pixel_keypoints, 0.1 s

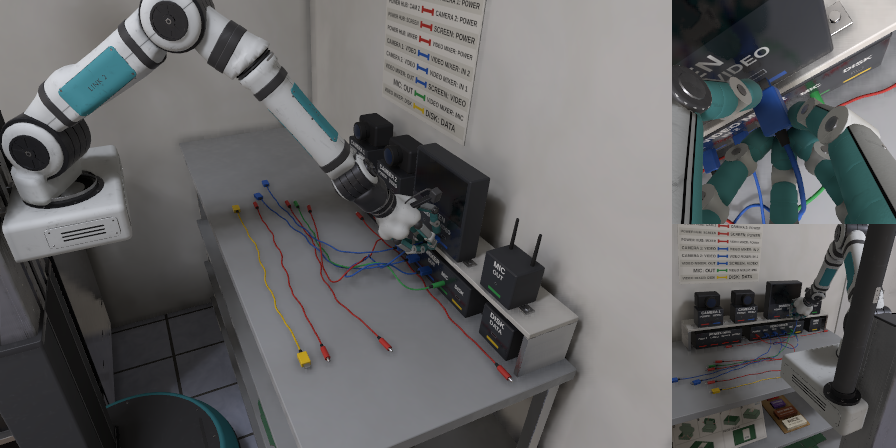R 195 40 1073, 63 50 59, -64 77 4, 20, tips 0 -37 147, 16 -4 150, 5 7 147, -5 7 147, -16 -3 150. Base. Camera 755, 0 -85 -53

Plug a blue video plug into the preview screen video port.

R558482502591518502585531502t500500500i489502495m498498497r503496498l512501494 B500500500
